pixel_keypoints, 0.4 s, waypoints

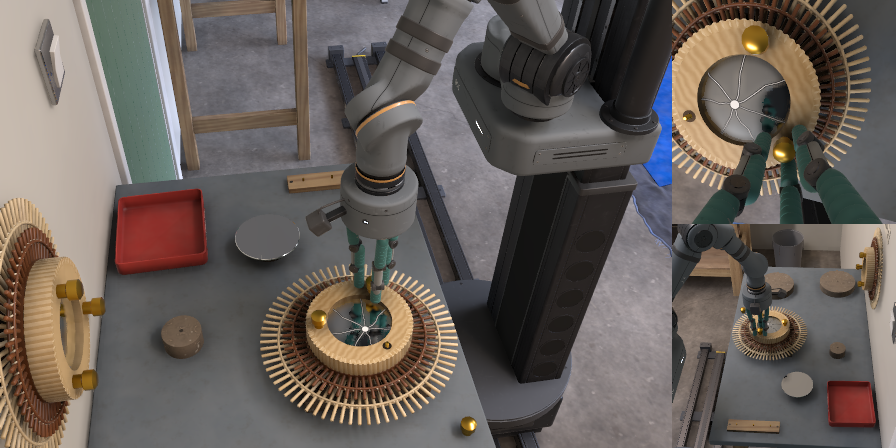R 54 87 1046, -1 73 69, -93 -26 26, 27. Camera 886, 0 -72 -69

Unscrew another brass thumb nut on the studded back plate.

R539500499545593500526580500
